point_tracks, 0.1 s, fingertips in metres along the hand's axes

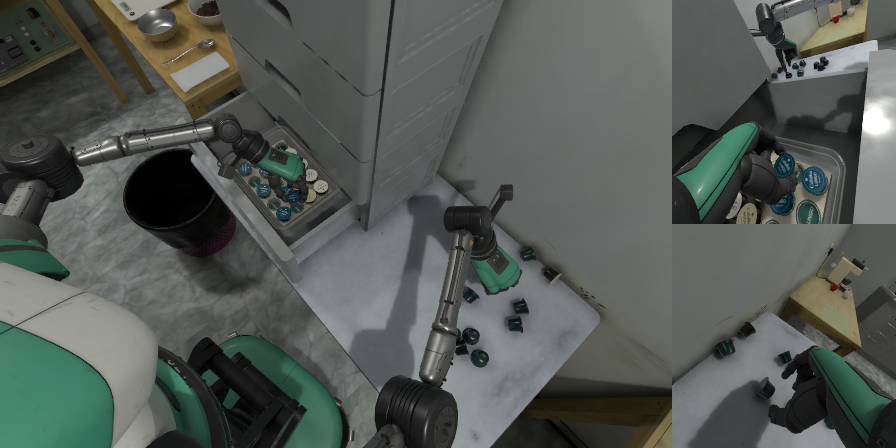R 338 108 809, 11 31 95, 72 63 -29, 26, tips 15 18 124, 15 76 125, 7 43 74, -10 40 66, -21 39 60. L -101 -61 886, 10 62 78, -99 -3 15, 13, tips 16 -27 124, 16 -65 125, 6 -45 62, -10 -43 56, -22 -42 51. Base. Camera 850, -3 -43 -90
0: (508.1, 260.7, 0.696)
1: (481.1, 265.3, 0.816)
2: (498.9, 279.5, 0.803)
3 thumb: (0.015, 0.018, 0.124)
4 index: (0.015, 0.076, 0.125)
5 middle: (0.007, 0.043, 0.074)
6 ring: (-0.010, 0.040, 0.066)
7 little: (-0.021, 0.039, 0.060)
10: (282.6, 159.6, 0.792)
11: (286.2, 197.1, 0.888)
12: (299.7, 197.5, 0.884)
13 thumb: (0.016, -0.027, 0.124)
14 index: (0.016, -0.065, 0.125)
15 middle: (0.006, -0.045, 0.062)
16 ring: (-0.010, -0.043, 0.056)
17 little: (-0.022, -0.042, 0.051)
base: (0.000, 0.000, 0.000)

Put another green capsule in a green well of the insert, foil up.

0: (511.1, 258.2, 0.700)
1: (485.3, 264.8, 0.820)
2: (502.3, 279.9, 0.804)
10: (282.5, 159.5, 0.792)
11: (288.9, 197.2, 0.887)
12: (297.0, 197.4, 0.884)
13 thumb: (0.017, -0.037, 0.121)
14 index: (0.016, -0.056, 0.123)
15 middle: (0.006, -0.044, 0.063)
16 ring: (-0.010, -0.044, 0.055)
17 little: (-0.021, -0.041, 0.051)
